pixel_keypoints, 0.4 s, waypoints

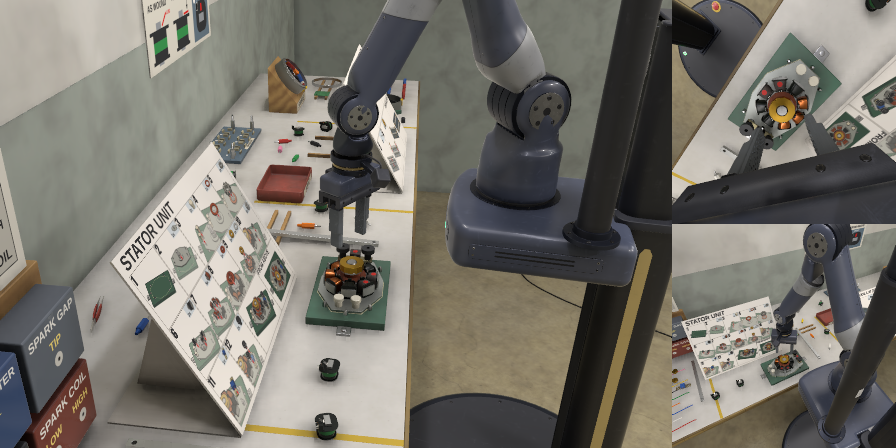R 23 16 1188, -2 89 45, -64 33 -69, 56. Base. Camera 1483, 2 -89 -46

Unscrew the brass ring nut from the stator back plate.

R516431504535525482492524527 B500500500
